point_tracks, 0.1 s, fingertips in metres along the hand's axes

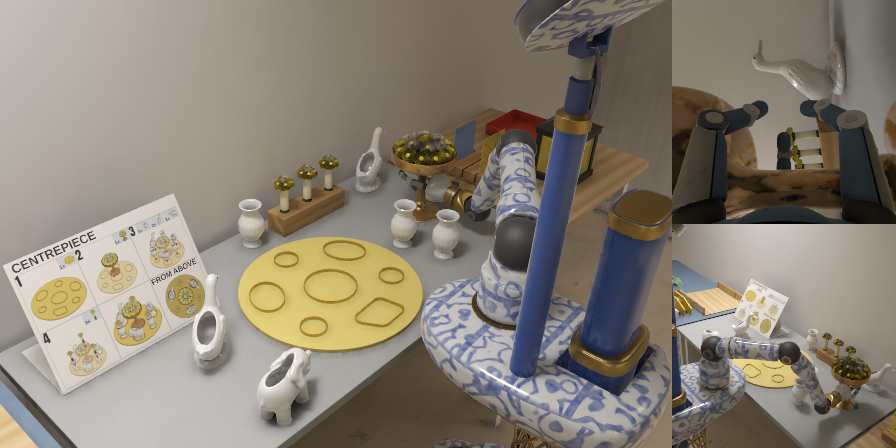R 219 -155 2170, -73 -45 51, -54 84 -3, 43, tips 0 -29 147, 26 15 147, -26 15 147. Base. Camera 1130, 1 -85 -53
0: (439.7, 188.4, 2.108)
1: (413.3, 162.6, 2.171)
2: (402.1, 180.2, 2.169)
3 thumb: (0.000, -0.029, 0.147)
4 index: (0.026, 0.015, 0.147)
5 middle: (-0.026, 0.015, 0.147)
base: (0.000, 0.000, 0.000)

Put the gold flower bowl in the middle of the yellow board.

0: (439.7, 188.4, 2.108)
1: (411.8, 164.9, 2.171)
2: (403.5, 177.9, 2.169)
3 thumb: (0.000, -0.028, 0.147)
4 index: (0.025, 0.014, 0.147)
5 middle: (-0.025, 0.014, 0.147)
